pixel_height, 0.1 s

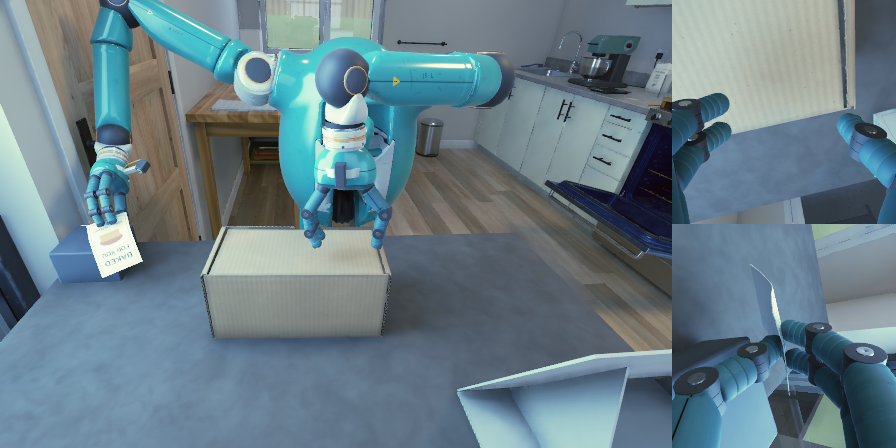R -438 368 617, 29 43 -86, -13 -87 -48, 0, tips 0 -8 145, 12 5 147, -12 7 147. L 28 305 481, 7 100 -6, 98 -8 -20, 77, tips 0 47 146, 12 -46 146, -12 -47 147. Base. Camera 498, 2 50 86, 100 -4 0

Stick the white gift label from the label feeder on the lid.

R116232134503489491500t500504499i500496498m500497499 L347236194500500500499t500500500i500500500m500500500
